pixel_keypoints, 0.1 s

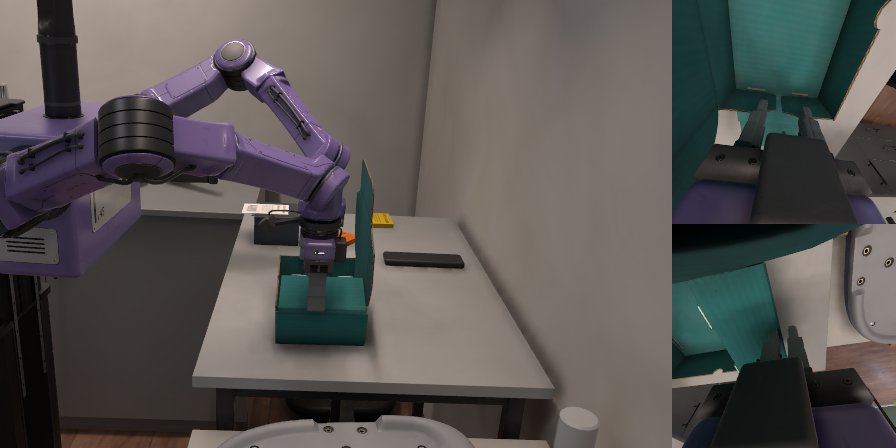R -34 132 1150, -6 94 32, 5 33 -94, 15. L -41 62 1403, -12 94 33, -99 -11 -5, 46. Base. Camera 603, 6 -94 -33

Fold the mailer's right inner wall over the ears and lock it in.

R479513511482596528483623496 L486471505462548504496553505 B500500500
